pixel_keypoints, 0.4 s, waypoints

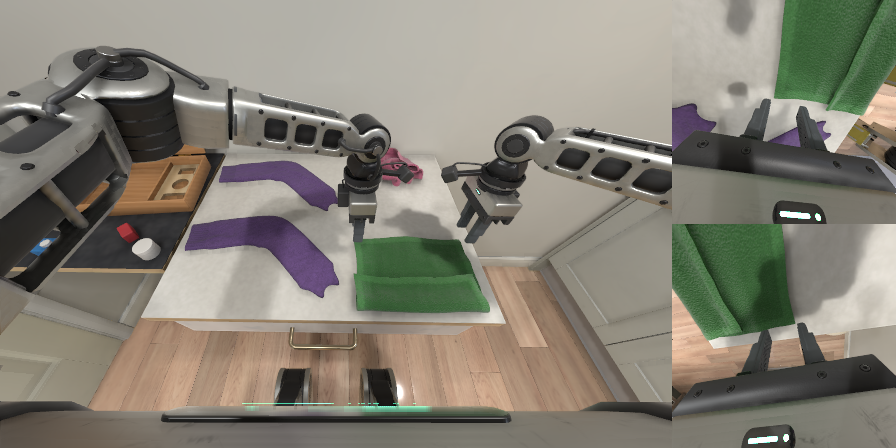R 294 14 502, -1 71 71, 2 -71 71, 37. L 48 12 504, 0 71 71, -2 71 -71, 37. Base. Head 0 52. Camera 572, 0 -62 -79

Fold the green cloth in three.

R643463590625535578616508573 L523460588519533577519506571 B500500500 E500500
